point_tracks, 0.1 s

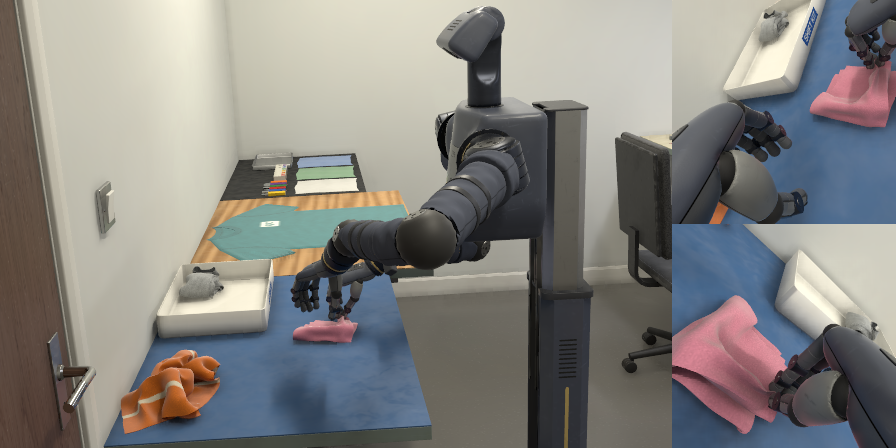R 10 214 1958, -19 93 31, -98 -19 -2, 0, tips 14 38 125, 20 51 126, 4 49 126, -13 47 122, -28 49 109. L -28 179 1717, -1 94 34, 64 27 -72, 44, tips 15 -18 124, 21 -76 125, 4 -76 125, -12 -77 122, -28 -79 109. Base. Camera 748, -6 -96 -26
0: (348.7, 266.3, 1.921)
1: (343.1, 312.7, 1.958)
2: (334.9, 311.1, 1.958)
3: (0.014, 0.038, 0.125)
4: (0.020, 0.051, 0.126)
5: (0.004, 0.049, 0.126)
6: (-0.013, 0.047, 0.122)
7: (-0.028, 0.049, 0.109)
10: (322.3, 255.2, 1.676)
11: (331.4, 313.1, 1.694)
12: (312.4, 302.8, 1.740)
13: (0.015, -0.018, 0.124)
14: (0.021, -0.076, 0.125)
15: (0.004, -0.076, 0.125)
16: (-0.012, -0.077, 0.122)
17: (-0.028, -0.079, 0.109)
base: (0.000, 0.000, 0.000)

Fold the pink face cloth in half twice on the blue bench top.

0: (351.1, 267.3, 1.921)
1: (341.4, 313.2, 1.958)
2: (333.4, 311.1, 1.957)
3: (0.017, 0.060, 0.117)
4: (0.020, 0.039, 0.121)
5: (0.005, 0.043, 0.123)
7: (-0.028, 0.050, 0.109)
10: (322.3, 255.1, 1.676)
11: (331.4, 313.0, 1.694)
12: (312.4, 302.7, 1.740)
13: (0.015, -0.017, 0.124)
